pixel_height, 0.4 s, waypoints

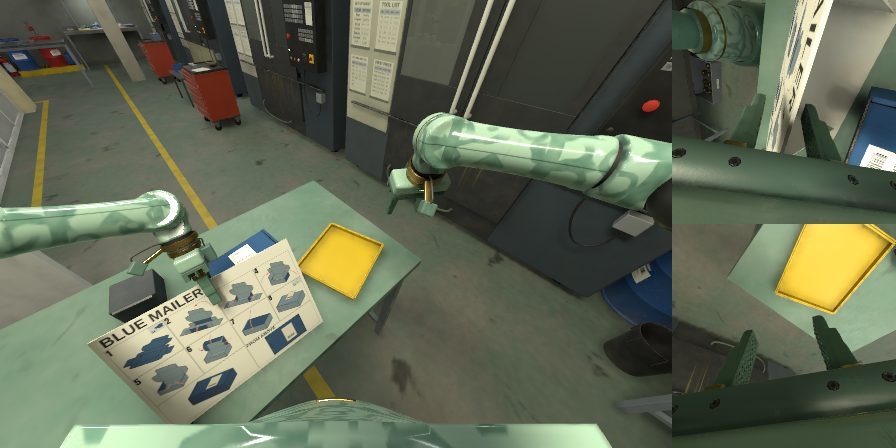R 166 367 410, -3 96 29, -99 1 -12, 60. L -283 489 244, 31 87 -39, -53 50 69, 40. Base. Head 0 46. Camera 721, 0 72 69, 100 0 0

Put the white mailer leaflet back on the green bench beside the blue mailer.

R403207354 L204279269500500500501 B500500500 E501500
